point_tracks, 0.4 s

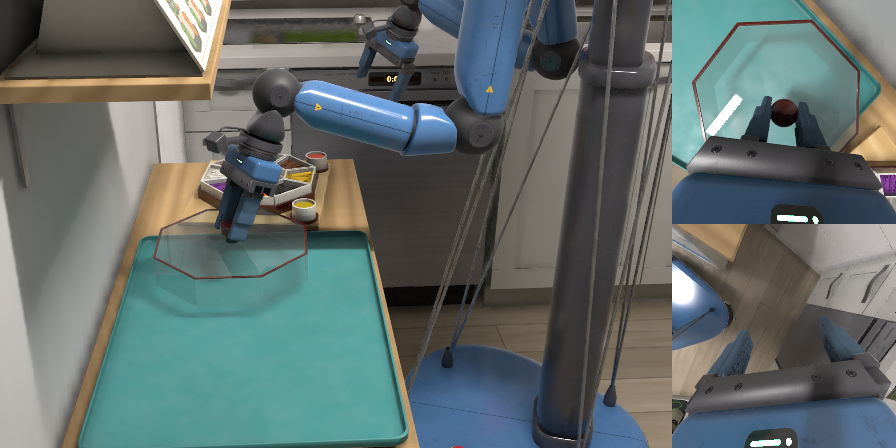R 95 -312 1900, -32 76 56, -66 -60 44, 94. L -165 6 1343, -34 92 20, -56 -37 74, 35. Base. Camera 1479, 0 -90 -44
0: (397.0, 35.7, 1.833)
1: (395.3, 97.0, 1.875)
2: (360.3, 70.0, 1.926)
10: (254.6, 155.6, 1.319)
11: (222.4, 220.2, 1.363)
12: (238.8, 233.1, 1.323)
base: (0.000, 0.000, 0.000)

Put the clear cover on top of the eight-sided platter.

0: (397.2, 35.6, 1.834)
1: (395.5, 96.9, 1.875)
2: (360.5, 69.9, 1.926)
10: (257.0, 107.8, 1.387)
11: (227.7, 171.4, 1.430)
12: (239.6, 180.4, 1.396)
